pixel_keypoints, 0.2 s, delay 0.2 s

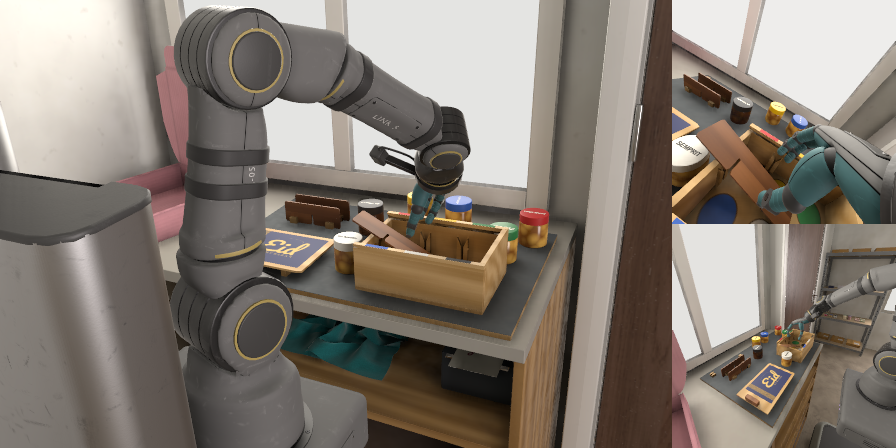R 129 -2 983, -24 81 53, 48 -38 79, 48, tips 13 9 105, 20 70 105, 5 70 105. Base. Camera 500, -6 -92 -40

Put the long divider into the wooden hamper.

R610414507568519508585493512t500499500i500500500m500500500
